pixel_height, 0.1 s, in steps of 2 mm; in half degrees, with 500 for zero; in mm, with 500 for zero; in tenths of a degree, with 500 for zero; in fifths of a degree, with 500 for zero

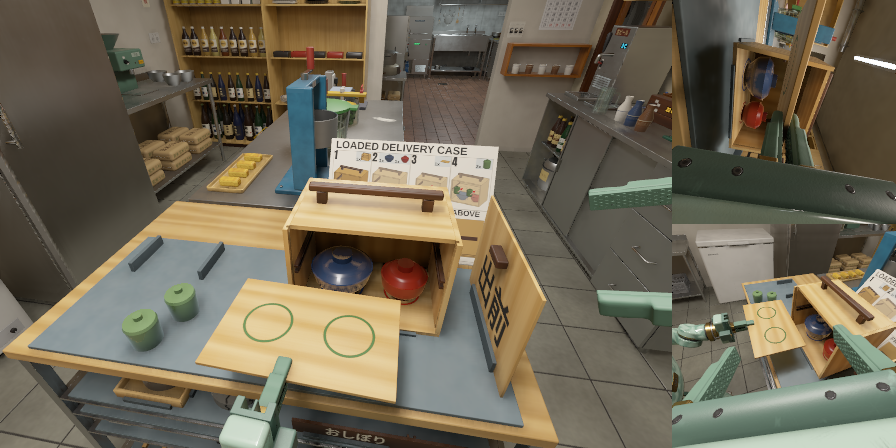R 234 167 224, -78 40 48, 41 -25 88, 110. L -73 417 269, 20 1 98, 0 -100 1, 6. Base. Head 9 33. Camera 1370, 0 55 84, 100 0 0

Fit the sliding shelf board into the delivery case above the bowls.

R609244601500500500500 L320374476501501500495 B500500500 E500501
